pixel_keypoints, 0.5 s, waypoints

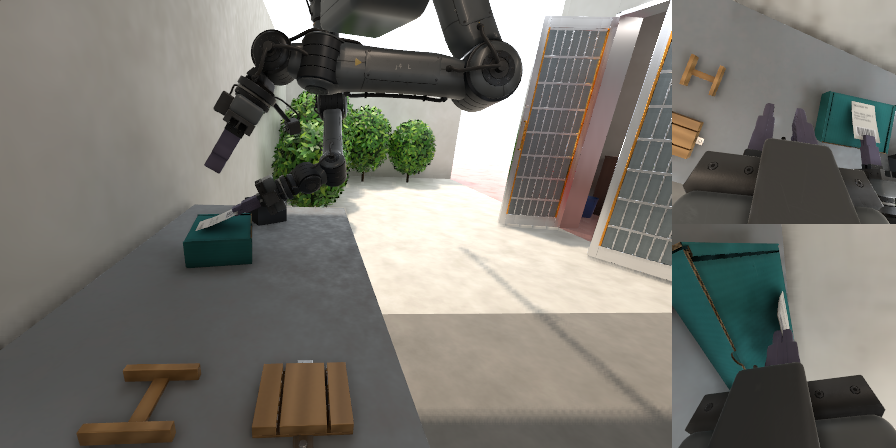R -267 -38 851, -90 43 -9, -36 -84 -40, 0. L -216 -111 564, -55 83 13, -28 -32 90, 26. Base. Camera 362, 5 -95 -32

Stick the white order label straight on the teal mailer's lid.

R445463511408499515403483508 L414320500
